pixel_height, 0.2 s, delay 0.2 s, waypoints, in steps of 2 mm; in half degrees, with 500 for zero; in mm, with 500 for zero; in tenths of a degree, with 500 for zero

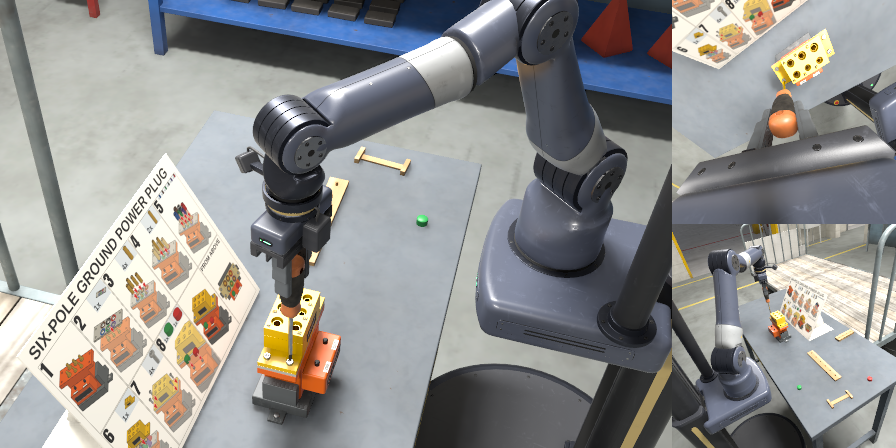R -23 767 734, 0 100 0, 51 0 86, 31. Base. Camera 1893, 3 68 74, 100 -4 0

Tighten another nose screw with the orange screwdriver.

R292274563500441500490 B500500500
